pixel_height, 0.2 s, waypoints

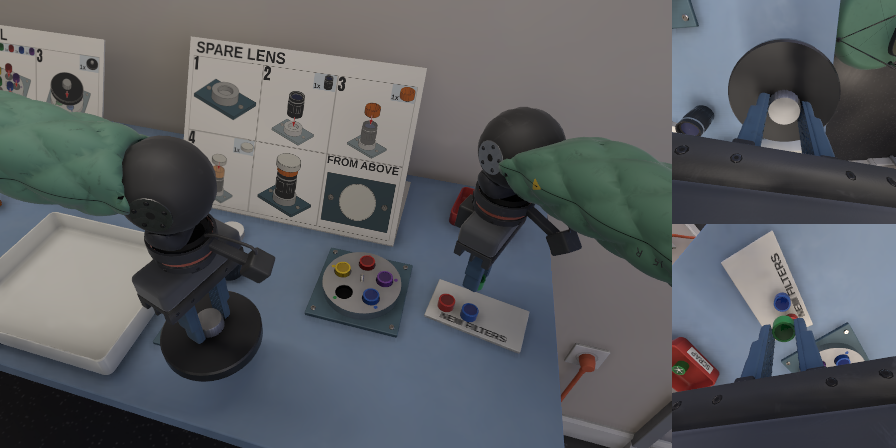R 204 486 416, 0 100 0, -64 0 -77, 23. L -149 469 325, 0 100 0, -54 0 -84, 32. Camera 585, 1 69 73, 100 -1 0

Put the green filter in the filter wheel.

R433268099500500500477 L207318116500500500491
